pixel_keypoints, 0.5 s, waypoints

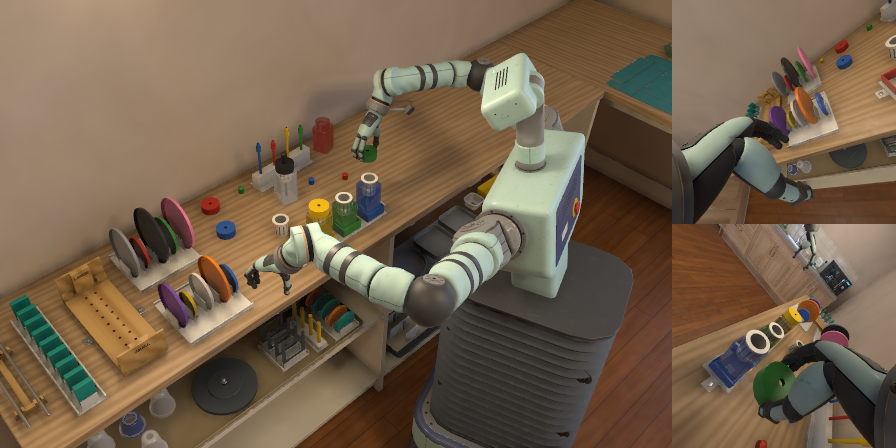R 88 -202 1983, 0 73 68, -68 50 -53, 48, tips 13 9 105, 20 70 105, 5 70 105. L -144 138 1559, 0 73 68, 94 23 -25, 60, tips 13 -3 104, 20 -75 105, 6 -76 105. Base. Camera 1361, 0 -73 -68

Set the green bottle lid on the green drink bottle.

R511371446514417448507435447t501517498i499491499m500492498 L431535500452599499417585500t500500500i500500500m500499500 B500500500
